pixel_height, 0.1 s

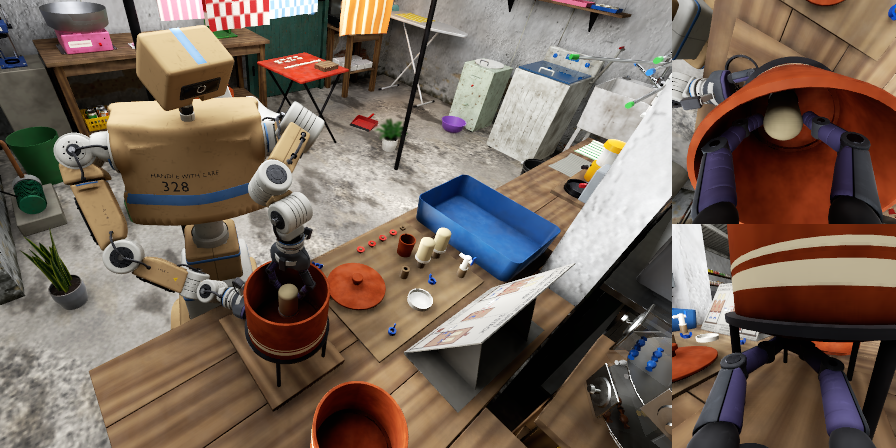R -70 802 553, 90 -17 -41, -41 2 -91, 0, tips 0 -7 145, 0 7 146. L -52 684 546, 0 100 -1, 92 0 -40, 44, tips 0 29 146, 0 -31 147. Base. Camera 907, 6 65 76, 100 -9 0

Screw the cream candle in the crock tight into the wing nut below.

R282314105500500500500t500525485i500463474 L289288223500456500505t500502500i500498500 B500500500
